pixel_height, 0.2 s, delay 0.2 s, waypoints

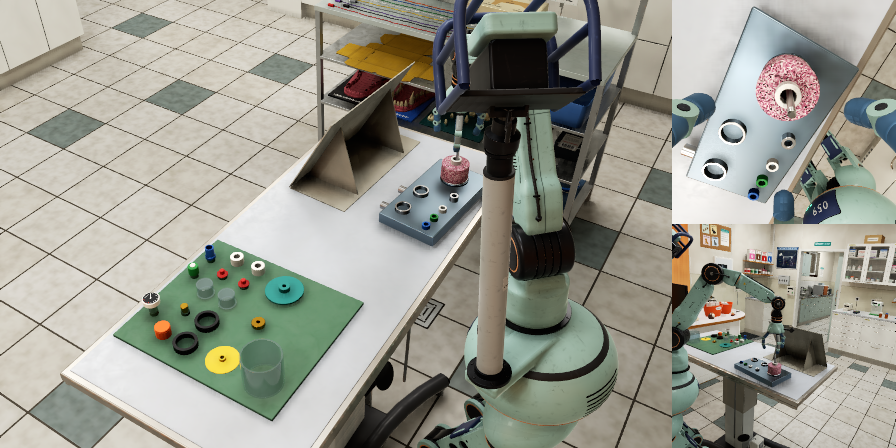R 324 1038 1601, 1 100 0, 77 -1 -63, 101, tips 0 -63 146, 49 28 147, -50 28 147. Base. Camera 1225, 0 64 76, 100 0 0

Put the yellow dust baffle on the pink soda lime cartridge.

R436150186499475501468t500513500i484490492m516490493 B500500500
